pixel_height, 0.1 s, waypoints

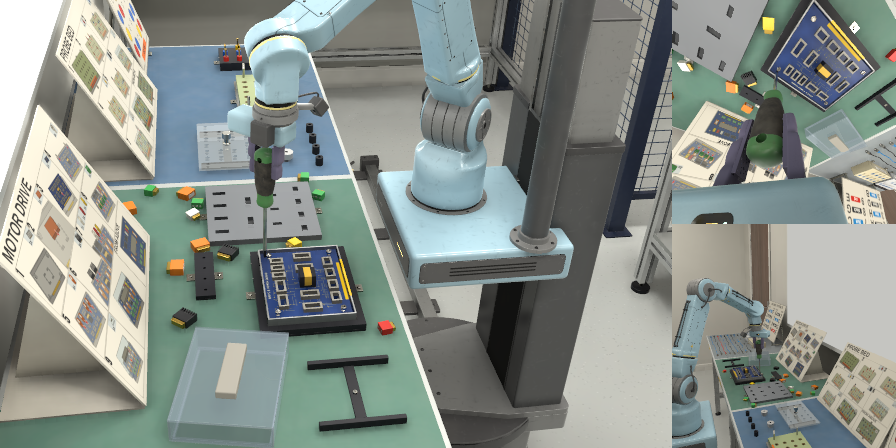R -74 659 1168, -3 100 -3, 85 1 -53, 31. Base. Camera 852, 2 54 84, 100 -4 0

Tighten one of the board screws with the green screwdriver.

R268171193500599500470 B500500500
